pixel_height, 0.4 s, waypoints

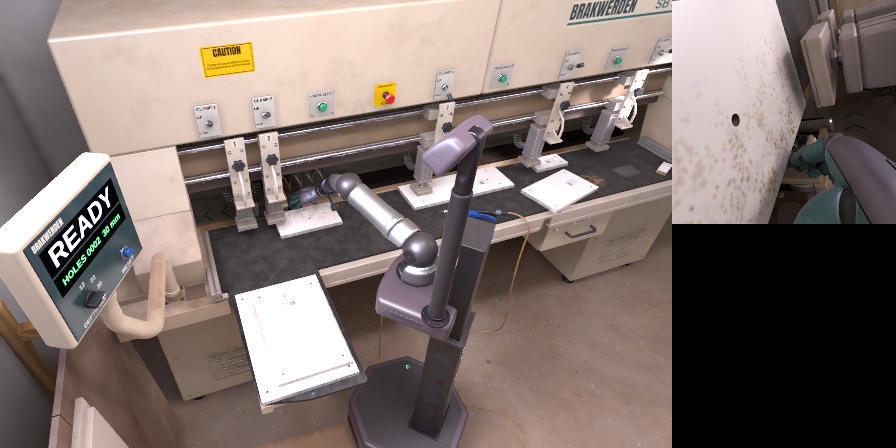R -150 1308 1705, -24 81 53, -93 -4 -36, 96, tips 15 -12 123, 20 101 126, 4 106 125, -13 107 122, -28 104 102. Base. Camera 1327, 0 64 77, 100 0 0

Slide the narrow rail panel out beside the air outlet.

R301214016499463500500t500500500i501506498m500500500r500500500l499500500 B500500500
